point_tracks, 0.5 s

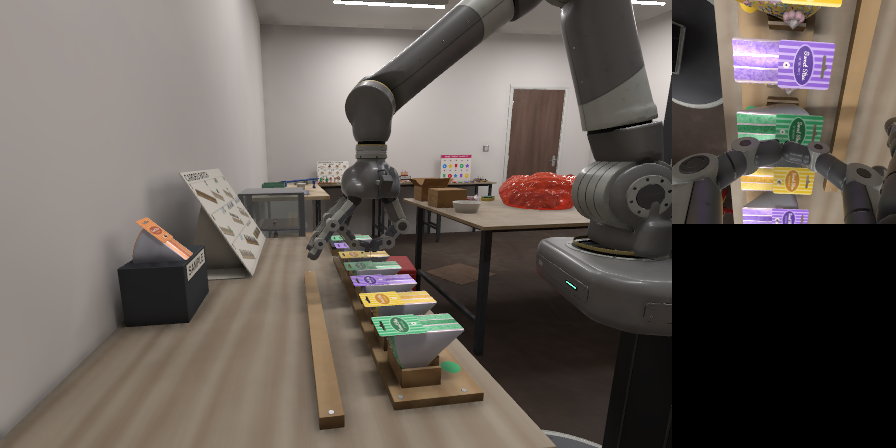R 67 50 668, 0 98 19, -99 2 -13, 0, tips 0 -14 158, 30 113 166, 0 7 161, -30 113 166. Base. Camera 1071, -1 -98 -19
0: (369.5, 188.1, 0.645)
1: (373.1, 248.0, 0.669)
2: (363.3, 248.3, 0.666)
3: (0.000, -0.014, 0.158)
4: (0.030, 0.113, 0.166)
5: (0.000, 0.007, 0.161)
6: (-0.030, 0.113, 0.166)
base: (0.000, 0.000, 0.000)

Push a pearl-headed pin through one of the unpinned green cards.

0: (368.7, 194.3, 0.646)
1: (372.3, 253.8, 0.670)
2: (362.5, 254.1, 0.668)
3: (0.000, -0.012, 0.157)
5: (0.000, 0.004, 0.159)
